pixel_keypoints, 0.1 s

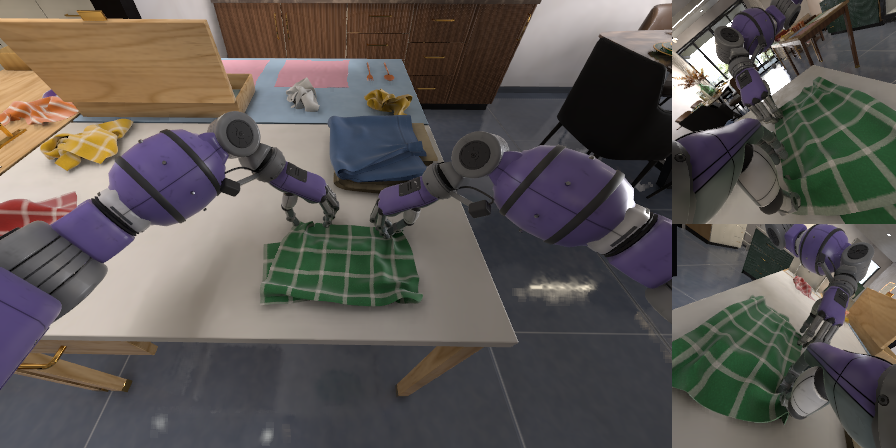R 116 19 549, 0 64 77, -99 -11 9, 0, tips 12 50 119, 19 55 125, 3 58 125, -12 51 122. L -53 -7 554, 4 64 77, -100 3 2, 49, tips 14 -15 124, 21 -79 125, 4 -79 125, -12 -79 122. Base. Head 0 50. Camera 1247, 0 -64 -77

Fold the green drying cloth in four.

R565451503558514503549512503t507521488i501480491m501490495r500501500 L468434514458498512492496511t500500500i500500500m500500500r500499500 B500500500 E501499
